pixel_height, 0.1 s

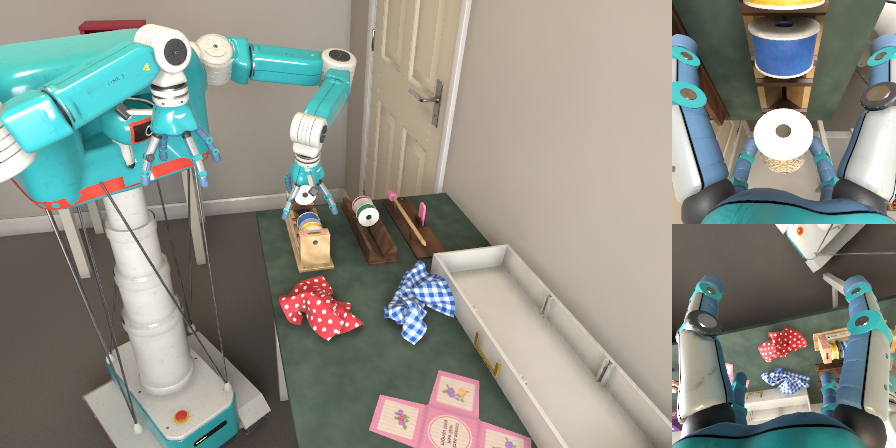R -277 404 812, 0 100 0, 71 0 70, 126, tips 0 -73 123, 72 0 123, 0 72 123, -72 0 123. L -64 614 1075, -6 96 26, -54 19 -82, 121, tips 0 88 115, 88 0 115, 0 -47 124, -46 0 123. Base. Camera 739, 1 54 84, 100 -2 0

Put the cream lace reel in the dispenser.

R182167334 L305199120500500500485t500500500i500500500m500509499r510500499 B500500500
